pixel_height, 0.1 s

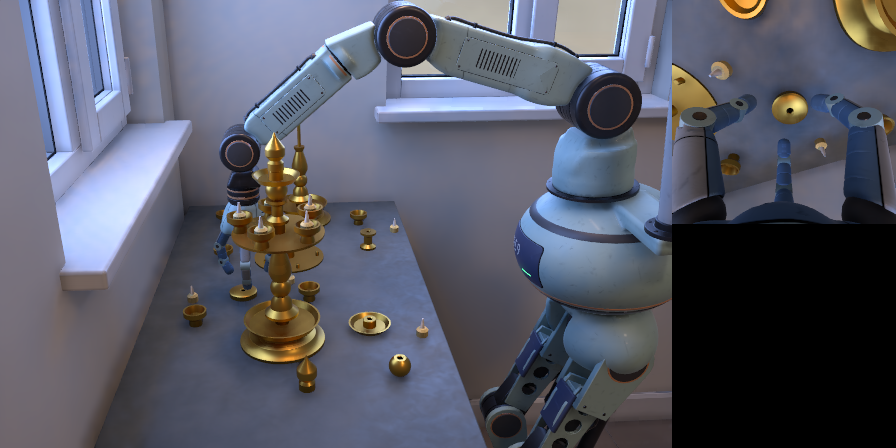R -174 598 1174, 0 100 1, -83 0 -56, 70, tips 0 -43 146, 37 21 147, -37 21 147. Base. Camera 648, 0 39 92, 100 1 0

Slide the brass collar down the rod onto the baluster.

R247278034500500500501t500500500i501500500m500500500
